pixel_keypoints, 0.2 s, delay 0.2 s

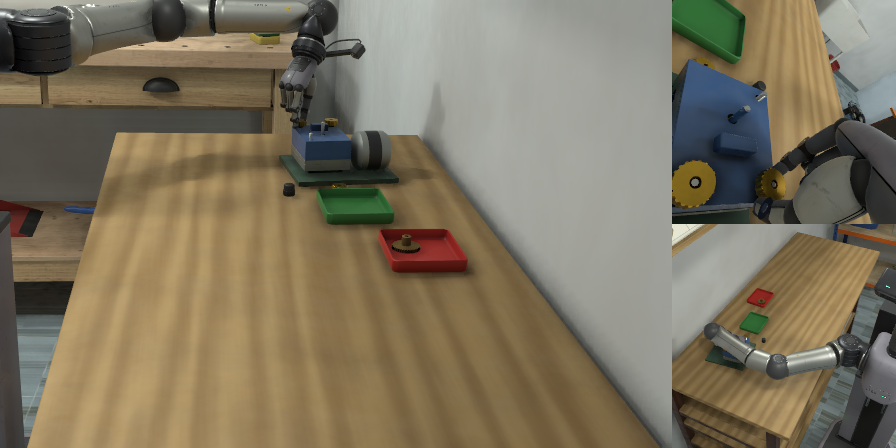R -67 -192 1874, -4 94 34, -43 29 -86, 12, tips 11 23 104, 13 56 106, 6 38 53, -9 36 46. Base. Camera 549, 4 -94 -34

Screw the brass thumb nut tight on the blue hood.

R465248500468340502458348498t501494500i500506500m500500503r500499503 B500500500
